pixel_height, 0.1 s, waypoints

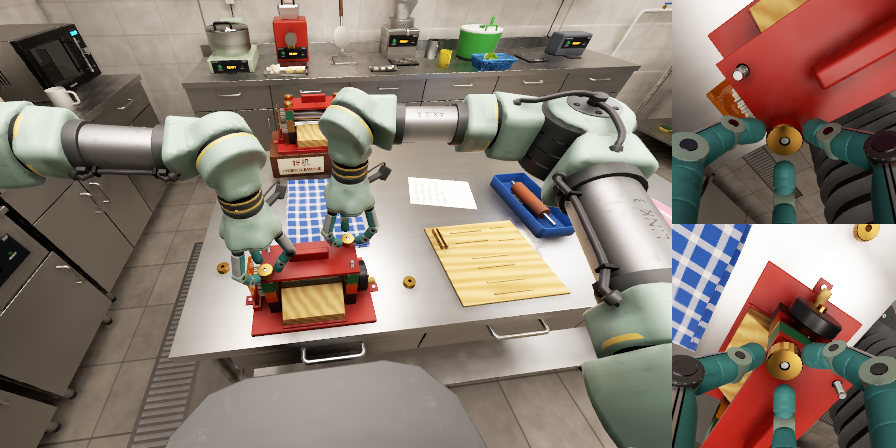R 24 407 376, 1 100 0, 17 0 -99, 32, tips 0 -25 146, 21 12 146, -21 12 146. L -134 407 295, 0 100 0, 100 0 10, 33, tips 0 25 146, 21 -12 147, -21 -12 146. Base. Head -7 45. Camera 571, 0 71 71, 100 0 0

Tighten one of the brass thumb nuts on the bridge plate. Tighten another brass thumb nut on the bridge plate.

R347234164500399500501t500500500i500500500m500500500 L262266164500398501501t500500500i500500500m500500500 B500500500 E503500
